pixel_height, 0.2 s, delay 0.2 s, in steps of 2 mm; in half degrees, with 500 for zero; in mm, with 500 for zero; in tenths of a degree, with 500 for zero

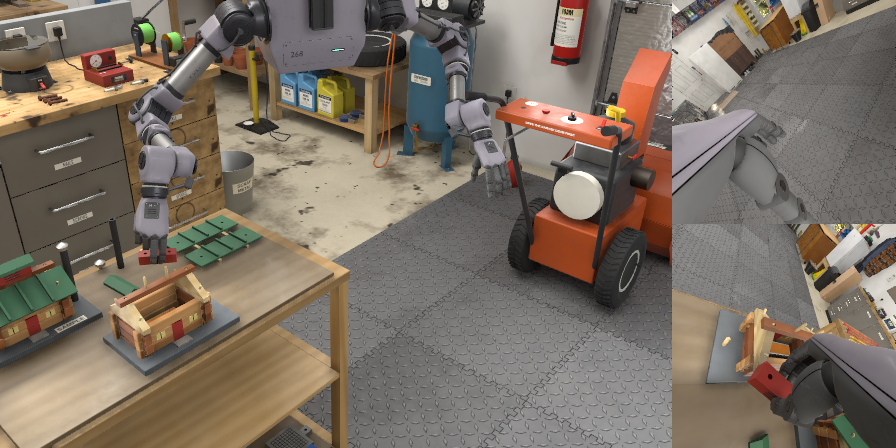R -435 860 1383, -20 98 10, 18 14 -97, 22, tips 14 29 124, 22 66 125, 5 66 125, -12 42 56, -28 39 52. L 441 906 1836, 0 100 0, -35 0 94, 96, tips 15 12 123, 26 -105 124, 5 -106 125, -16 -106 122, -40 -102 103. Base. Camera 1755, 0 49 87, 100 1 0

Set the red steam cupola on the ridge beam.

R153249473500467500486t505536483i498479492m500481491r500500500l500500500 L483185424
